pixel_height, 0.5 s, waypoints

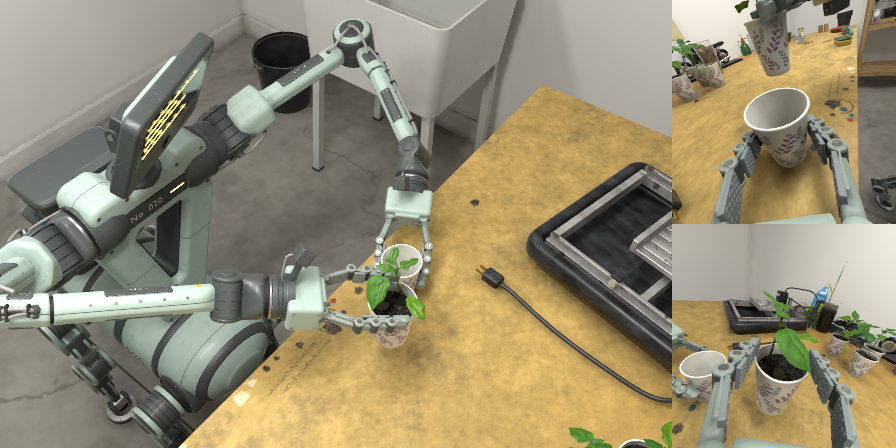R 80 827 598, 98 17 10, 10 0 -99, 70. L 109 956 742, -15 34 -93, -99 0 16, 61. Camera 1002, 0 74 67, 100 1 0

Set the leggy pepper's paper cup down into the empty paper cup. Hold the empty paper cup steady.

R405220202500500500497 L399275046500500500499
